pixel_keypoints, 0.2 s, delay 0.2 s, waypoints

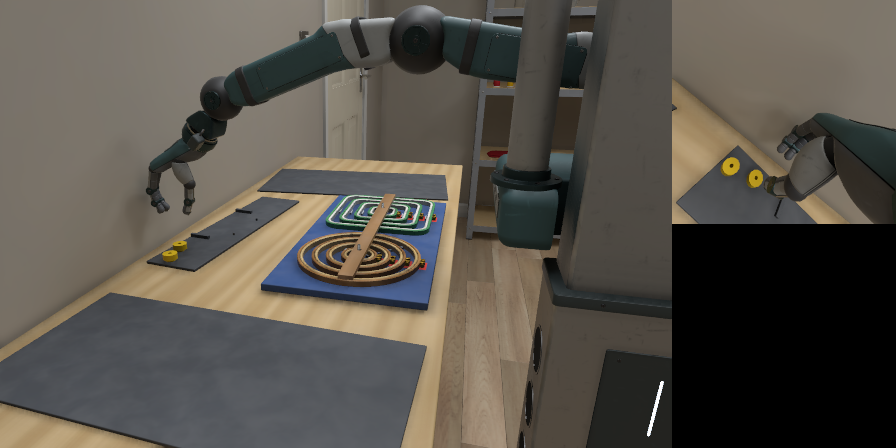R -314 -33 983, 0 94 34, -96 -10 27, 38, tips 15 20 124, 21 74 125, 4 73 125. Base. Camera 400, 0 -94 -34

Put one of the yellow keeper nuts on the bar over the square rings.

R333404514354497512327492513t500500500i499499500m500500500 B500500500
